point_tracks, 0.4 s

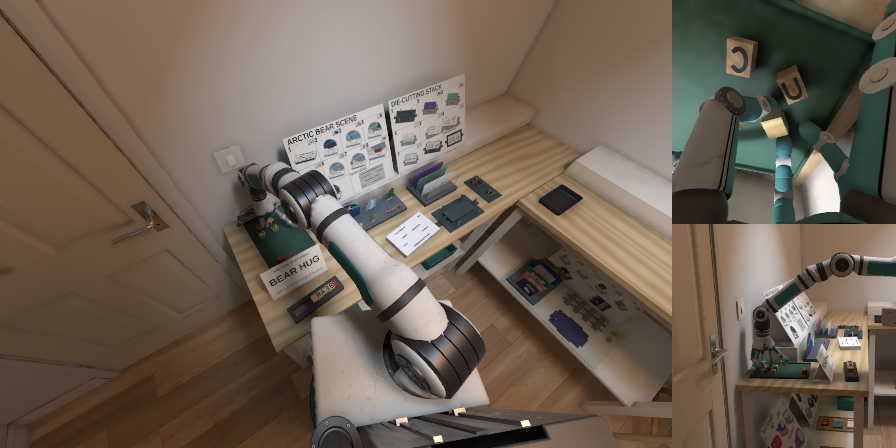R -283 -19 1053, 0 56 83, 1 -83 56, 34, tips 0 -25 146, 110 -36 132, 15 20 146, -15 20 146, -111 -36 131. Base. Camera 1702, 0 -56 -83
0: (260.0, 200.0, 0.954)
1: (265.9, 223.8, 1.038)
2: (268.0, 213.2, 1.069)
3: (0.000, -0.025, 0.146)
4: (0.110, -0.036, 0.132)
5: (0.015, 0.020, 0.146)
6: (-0.015, 0.020, 0.146)
7: (-0.111, -0.036, 0.131)
base: (0.000, 0.000, 0.000)

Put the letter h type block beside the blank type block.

0: (260.0, 199.9, 0.954)
1: (266.0, 222.8, 1.041)
2: (267.8, 214.0, 1.066)
3: (0.000, -0.020, 0.147)
4: (0.112, -0.037, 0.129)
5: (0.012, 0.017, 0.146)
6: (-0.012, 0.017, 0.146)
7: (-0.113, -0.037, 0.129)
